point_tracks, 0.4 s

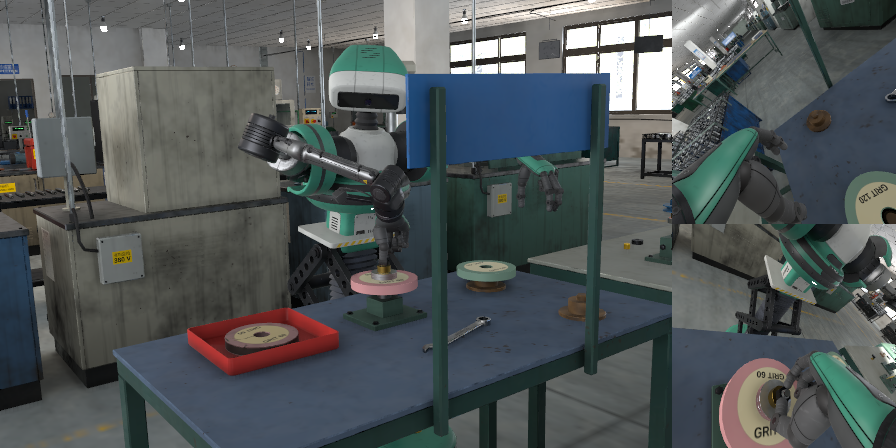R 109 92 1508, 2 98 17, 13 -17 98, 6, tips 19 32 105, 18 62 107, 7 44 68, -10 40 61, -21 40 55. L 503 -50 1690, 4 99 16, -57 -11 82, 78, tips 15 0 124, 24 -93 126, 6 -94 126, -10 -40 66, -21 -39 59. Base. Camera 475, -4 -98 -17
0: (382.9, 211.0, 1.488)
1: (383.2, 265.3, 1.495)
2: (383.9, 262.6, 1.521)
3: (0.019, 0.032, 0.105)
4: (0.018, 0.062, 0.107)
5: (0.007, 0.044, 0.068)
6: (-0.010, 0.040, 0.061)
7: (-0.021, 0.040, 0.055)
10: (536.2, 155.2, 1.671)
11: (520.1, 201.5, 1.730)
12: (551.8, 204.9, 1.650)
13: (0.015, 0.000, 0.124)
14: (0.024, -0.093, 0.126)
15: (0.006, -0.094, 0.126)
16: (-0.010, -0.040, 0.066)
17: (-0.021, -0.039, 0.059)
base: (0.000, 0.000, 0.000)

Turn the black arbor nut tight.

0: (382.8, 211.3, 1.486)
1: (380.3, 264.9, 1.501)
2: (387.8, 263.6, 1.511)
3: (0.018, 0.034, 0.104)
4: (0.019, 0.055, 0.104)
5: (0.007, 0.044, 0.064)
6: (-0.010, 0.041, 0.057)
7: (-0.021, 0.041, 0.051)
10: (536.3, 155.3, 1.670)
11: (520.3, 201.6, 1.730)
12: (552.0, 205.0, 1.650)
13: (0.015, 0.000, 0.125)
16: (-0.010, -0.040, 0.065)
